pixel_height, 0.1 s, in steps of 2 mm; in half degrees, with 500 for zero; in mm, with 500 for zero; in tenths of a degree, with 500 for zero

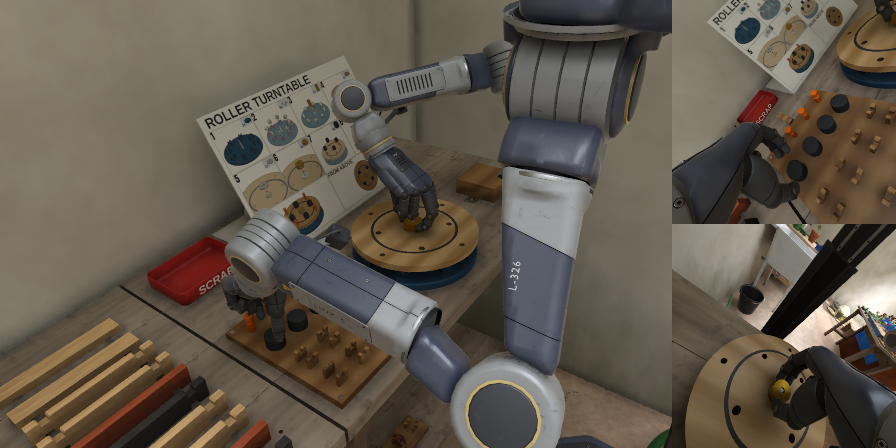R 90 541 861, 0 100 1, 74 1 -67, 25, tips 14 28 123, 24 67 125, 7 68 125, -10 40 63, -21 39 56. L -147 554 626, 0 100 0, 43 0 -90, 42, tips 15 -19 125, 24 -75 125, 7 -76 125, -10 -40 66, -21 -39 60. Base. Camera 1413, -5 53 85, 100 9 0

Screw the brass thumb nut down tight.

R412218436499554501485t503521493i499489498m499488496r500500498l500500498 L271320430500500500501t500500500i500500500m500500500r500500499l500499500 B500500500
